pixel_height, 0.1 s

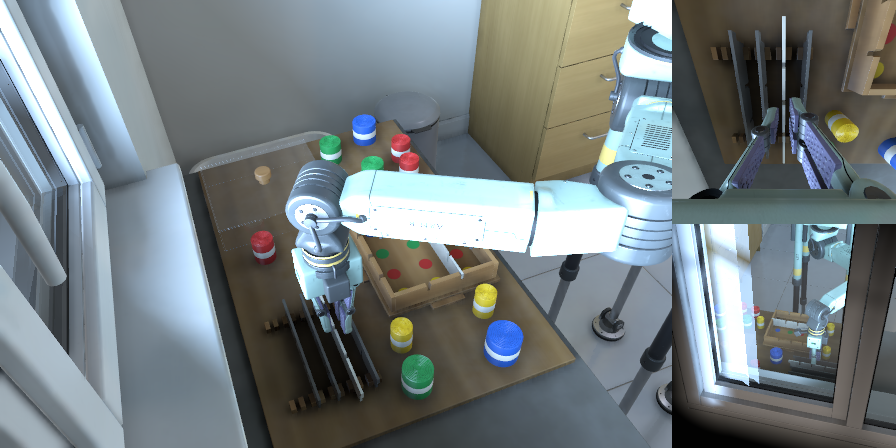R -52 695 500, 0 100 0, 94 0 33, 14. Base. Camera 781, -5 70 71, 100 7 0

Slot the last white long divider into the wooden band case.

R335328062500500500500 B500500500
